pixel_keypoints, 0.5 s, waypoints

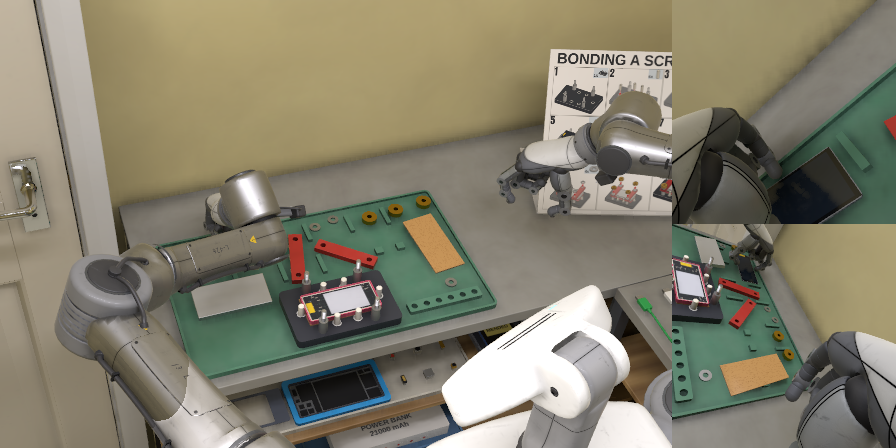R 322 -29 1570, -5 72 69, -90 -34 28, 34, tips 14 16 125, 17 86 127, 7 47 80, -11 44 71. L -183 41 1646, -15 75 65, 34 66 -68, 32, tips 14 -17 124, 16 -84 125, 7 -47 80, -11 -43 71. Base. Camera 2049, 5 -72 -69

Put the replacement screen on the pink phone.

R707389500710482500676465500t500500500i500500500m500500500r500500500 L400461503397550507392530500t500495500i501506497m500500498r500500498 B500500500
